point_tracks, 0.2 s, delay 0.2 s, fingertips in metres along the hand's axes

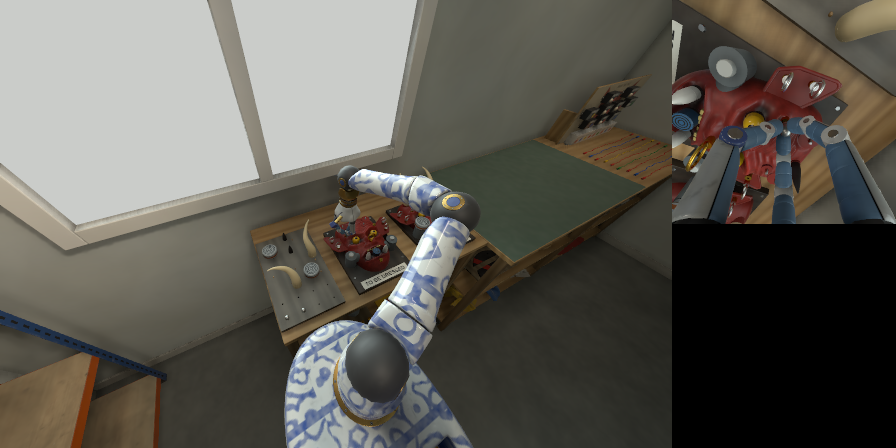R 41 29 880, 0 69 73, -44 -65 62, 8, tips 0 -10 146, 11 6 146, -11 6 146. Base. Camera 1611, 0 -69 -72
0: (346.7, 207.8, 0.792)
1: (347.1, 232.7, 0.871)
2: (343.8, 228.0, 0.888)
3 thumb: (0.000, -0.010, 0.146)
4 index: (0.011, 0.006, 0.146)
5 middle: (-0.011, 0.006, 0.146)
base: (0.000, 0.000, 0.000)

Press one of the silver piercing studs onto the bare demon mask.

0: (347.0, 208.5, 0.795)
1: (346.9, 232.6, 0.876)
2: (344.6, 229.2, 0.889)
3 thumb: (0.000, -0.007, 0.144)
4 index: (-0.006, 0.002, 0.138)
5 middle: (0.007, 0.003, 0.138)
